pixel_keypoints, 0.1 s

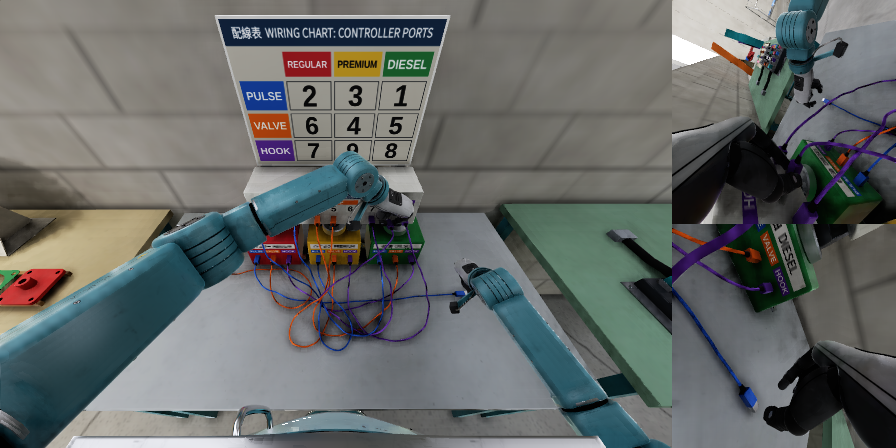R 386 179 661, 43 61 67, -7 -72 69, 16, tips 15 25 124, 15 69 125, 7 43 74. L 141 -6 591, 1 37 93, -100 0 1, 1, tips 18 -35 124, 16 -59 125, 7 -45 62. Base. Head 0 46. Camera 664, 0 -70 -72

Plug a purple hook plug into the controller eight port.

R627559501633599496625579505t500500500i500500500m500500499 L563462505549494504554494504t499476490i505524489m500500500 B500500500
